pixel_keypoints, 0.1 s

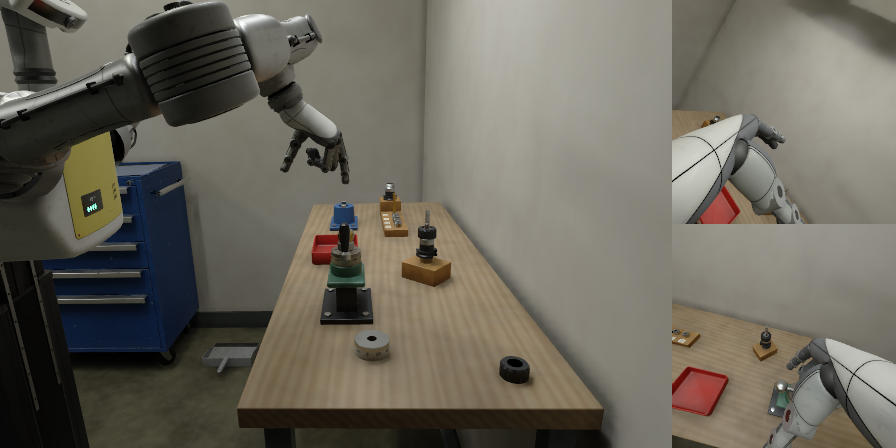R -40 -104 879, -12 78 62, 96 24 -12, 73, tips 9 -10 133, 17 112 134, 7 47 80, -11 43 72. L -170 -332 1016, 72 41 -56, -67 22 -71, 104, tips 9 10 133, 26 -112 135, 7 -113 135, -11 -43 71. Camera 413, -3 -96 -28

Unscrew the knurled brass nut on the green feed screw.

R492343508463426496512438489t500500500i500500500m500500500r500500500 L395267500404283500446284500t500500500i500500500r500500501
